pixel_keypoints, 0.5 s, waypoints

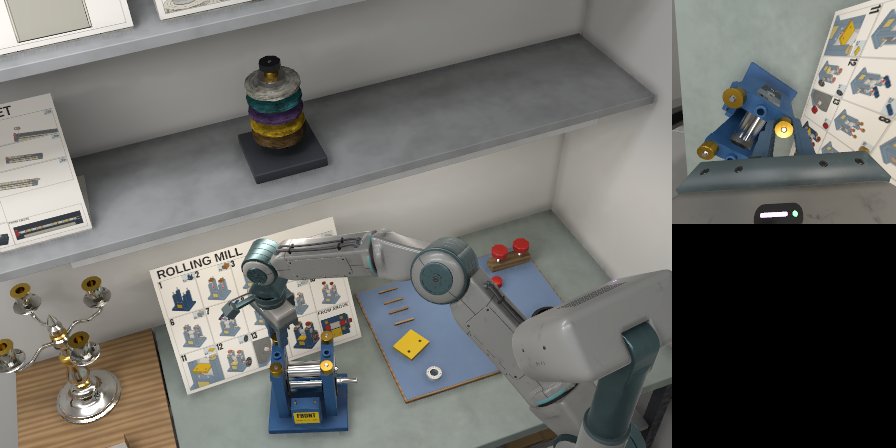R -121 235 1576, 7 73 68, -62 -50 60, 25. Base. Camera 1417, -6 -73 -68

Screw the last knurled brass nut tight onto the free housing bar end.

R434609500438672505443661496 B500500500
